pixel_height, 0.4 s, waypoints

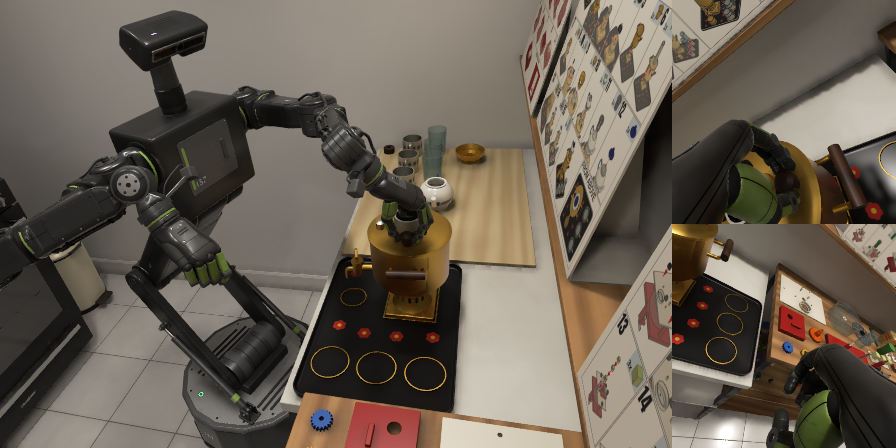R -301 571 688, 0 100 0, 83 0 -55, 8, tips 17 31 106, 18 64 108, 7 43 74, -10 41 66, -22 39 60. L 71 578 782, -1 100 1, -100 -1 3, 20, tips 15 -31 124, 23 -64 125, 6 -68 125, -10 -40 64, -21 -39 58. Base. Camera 827, -7 56 82, 99 12 0

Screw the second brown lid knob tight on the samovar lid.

R212280257500500500501t499500501i500500500m500500500r500500500l500500500 L405234249500586501484t500494499i500503499m500505499r500500495l501500497 B500500500
